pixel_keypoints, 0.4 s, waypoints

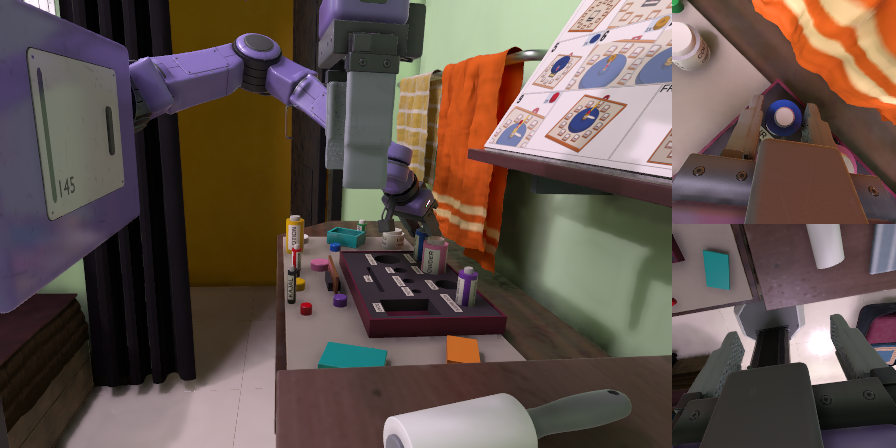R 12 -49 335, -4 97 25, 14 25 -96, 94. L 189 17 906, 45 62 64, 69 22 -69, 43. Base. Camera 333, 4 -97 -25

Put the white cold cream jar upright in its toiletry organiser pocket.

R523157500 L569416504600482501573473504 B500500500
